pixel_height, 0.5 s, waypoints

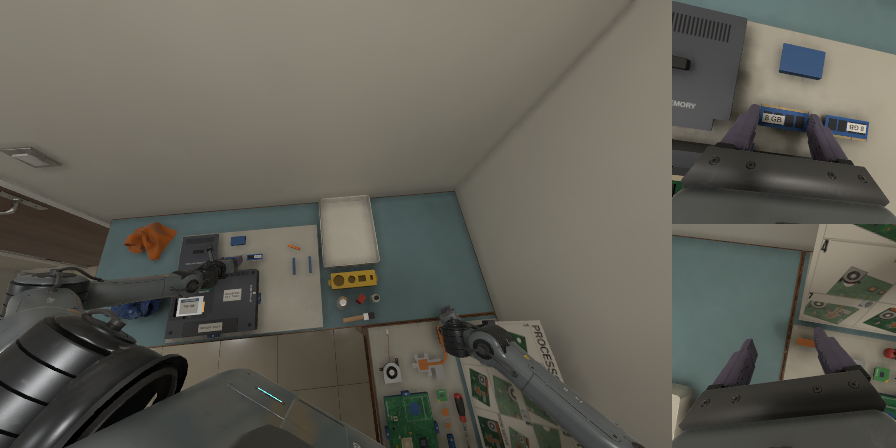R 400 836 -15, 43 88 19, 42 -1 -91, 80. L -451 968 225, -4 88 48, 100 0 9, 67. Base. Head 25 68. Camera 1014, 0 93 38, 100 0 0

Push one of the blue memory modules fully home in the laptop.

R453320178 L226258076498500500498 B500500500
